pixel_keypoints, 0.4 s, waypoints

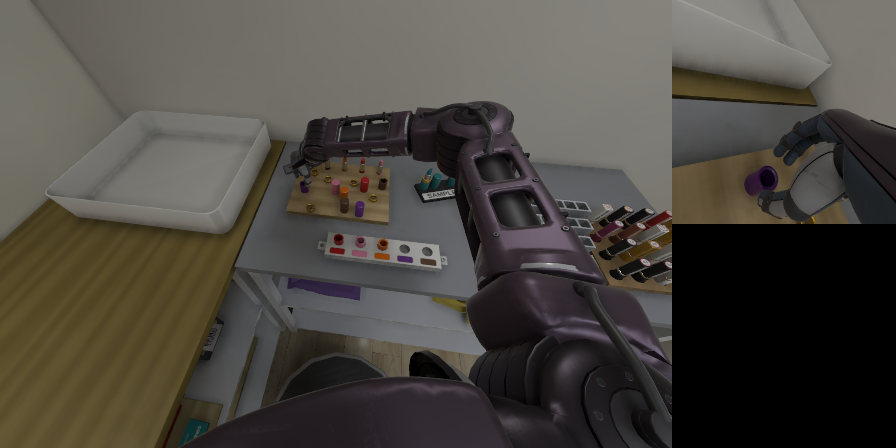R -91 -126 660, 0 58 81, -53 -69 49, 34, tips 13 16 104, 20 63 105, 6 63 105, -9 34 56, -18 32 50. Head -14 54. Camera 527, 0 -58 -81

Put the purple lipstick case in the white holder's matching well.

R462385529472449522462428527t500500500m500500500r500499499l500500500
